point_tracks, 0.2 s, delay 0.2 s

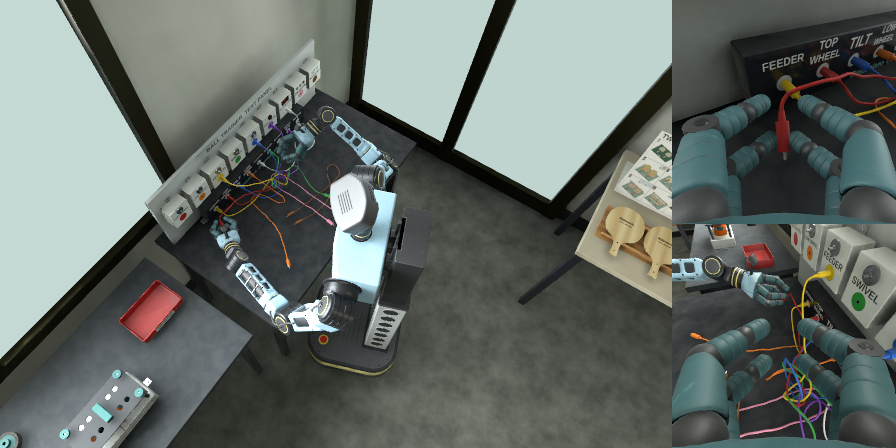R -196 -263 1786, -73 68 10, -61 -71 35, 22, tips 19 -19 131, 19 19 131, -19 19 131, -19 -19 131. L -454 1 1858, -41 -63 66, 90 -37 21, 22, tips 19 19 131, 19 -19 131, -19 -12 129, -19 11 130. Base. Camera 1731, 3 -45 -89
0: (306.5, 132.7, 1.774)
1: (287.0, 158.1, 1.779)
2: (280.7, 150.8, 1.794)
3: (0.019, -0.019, 0.131)
4: (0.019, 0.019, 0.131)
5: (-0.019, 0.019, 0.131)
6: (-0.019, -0.019, 0.131)
10: (229.3, 242.9, 1.780)
11: (226.4, 221.2, 1.863)
12: (216.3, 225.1, 1.854)
13: (0.019, 0.019, 0.131)
14: (0.019, -0.019, 0.131)
15: (-0.019, -0.012, 0.129)
16: (-0.019, 0.011, 0.130)
base: (0.000, 0.000, 0.000)

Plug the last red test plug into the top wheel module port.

0: (306.4, 132.7, 1.774)
1: (287.0, 158.1, 1.779)
2: (280.7, 150.8, 1.794)
10: (242.0, 256.6, 1.739)
11: (245.2, 232.9, 1.824)
12: (234.3, 234.8, 1.819)
15: (-0.019, 0.008, 0.119)
16: (-0.019, -0.009, 0.119)
